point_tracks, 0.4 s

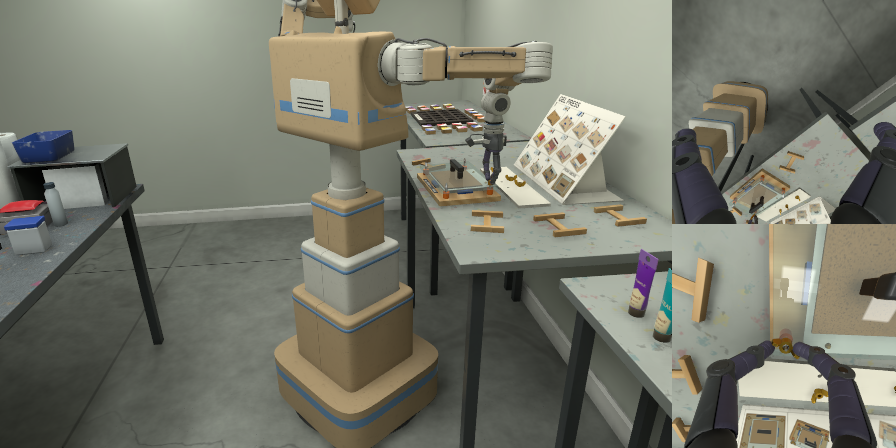R 493 -147 1557, 6 92 39, -9 -39 92, 21, tips 0 -19 146, 0 18 147. L 45 -589 2052, 6 92 40, 64 -34 69, 126, tips 0 101 127, 0 -103 129. Base. Camera 1412, -6 -92 -40
0: (492.1, 139.9, 1.509)
1: (492.0, 178.9, 1.538)
2: (487.1, 175.0, 1.575)
3: (0.000, -0.019, 0.146)
4: (0.000, 0.018, 0.147)
10: (344.3, 52.8, 2.004)
11: (356.3, 80.5, 2.103)
12: (334.6, 85.5, 2.002)
13: (0.000, 0.101, 0.127)
14: (0.000, -0.103, 0.129)
base: (0.000, 0.000, 0.000)

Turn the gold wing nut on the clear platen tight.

0: (492.0, 134.6, 1.504)
1: (495.2, 173.1, 1.538)
2: (484.0, 170.8, 1.565)
4: (0.000, 0.019, 0.147)
10: (344.1, 52.9, 2.005)
11: (356.1, 80.6, 2.103)
12: (334.4, 85.5, 2.002)
13: (0.000, 0.102, 0.126)
